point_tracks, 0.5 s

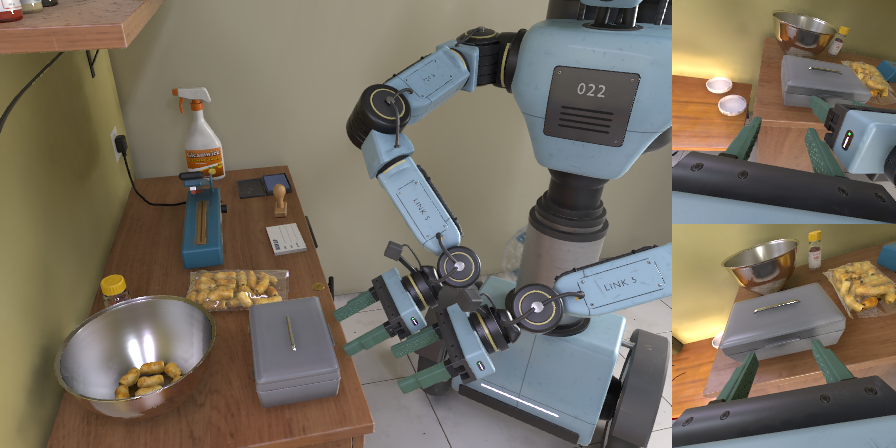R 18 175 842, -86 50 8, -19 -48 86, 74. L 102 213 764, -87 45 20, -4 -48 88, 61. Camera 613, -1 -87 -49
0: (409.5, 294.1, 0.832)
1: (352.1, 349.0, 0.802)
2: (340.0, 311.4, 0.882)
10: (477.3, 333.3, 0.740)
11: (398.8, 346.8, 0.799)
12: (407.3, 386.1, 0.728)

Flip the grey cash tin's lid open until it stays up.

0: (398.4, 298.7, 0.832)
1: (340.6, 353.8, 0.802)
2: (329.5, 315.9, 0.882)
10: (477.3, 333.3, 0.739)
11: (398.8, 346.8, 0.799)
12: (407.3, 386.1, 0.728)
